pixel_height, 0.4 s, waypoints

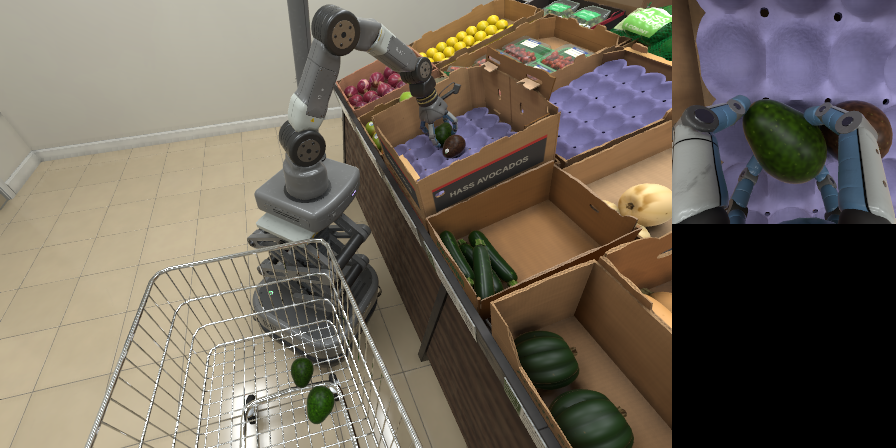R 320 527 938, 49 87 4, -43 29 -85, 84, tips 0 -49 123, 33 0 123, 0 49 123, -36 0 123. Camera 907, -3 70 71, 100 4 0

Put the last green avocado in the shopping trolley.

R441129392500500500483t500509500i487500496m500486499r514500496
